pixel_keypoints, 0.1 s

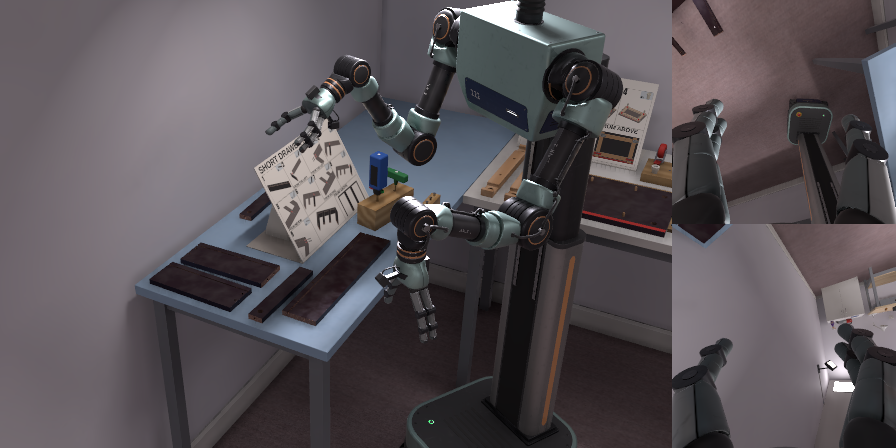R -118 -208 1956, -67 71 -22, 59 32 -74, 117, tips 0 -68 146, 12 66 146, -12 66 146. L 150 191 1717, 0 86 51, -50 -44 75, 126, tips 0 75 145, 12 -74 147, -12 -74 147. Base. Camera 1270, 0 -86 -51

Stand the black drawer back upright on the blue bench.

R482336507436380511467404514t500500500i500500500m500500500 L573563500 B500500500
